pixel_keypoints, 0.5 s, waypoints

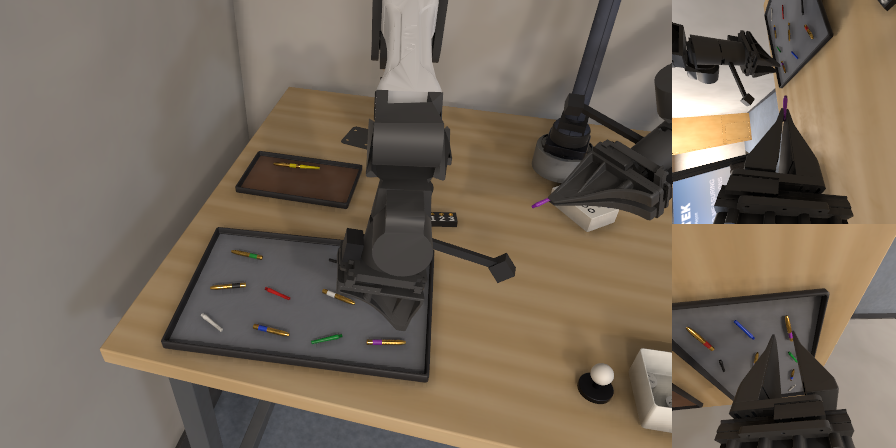R 82 115 717, -18 79 59, -1 59 -80, 22. L 291 -36 752, -78 62 -4, 38 52 76, 3. Camera 1398, 0 -77 -64

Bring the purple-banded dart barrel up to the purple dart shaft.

R584549507559640505562676504 L788373500720463497718451502
